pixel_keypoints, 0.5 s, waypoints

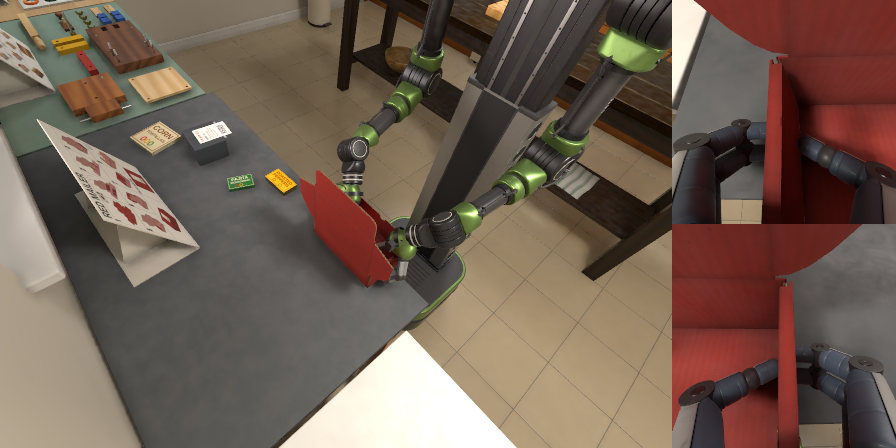R -31 -6 1056, -58 74 34, -68 -67 30, 4, tips 0 -11 128, 12 11 131, -12 9 129. L 119 145 959, -53 78 33, -59 -62 52, 19, tips 0 21 129, 12 -16 130, -12 -14 128. Base. Camera 864, 8 -59 -80

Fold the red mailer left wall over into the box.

R511454507490500506487495503t500512493i500492496m500493496 L566527498532562505548587491t500514501i500487500m500484501 B500500500
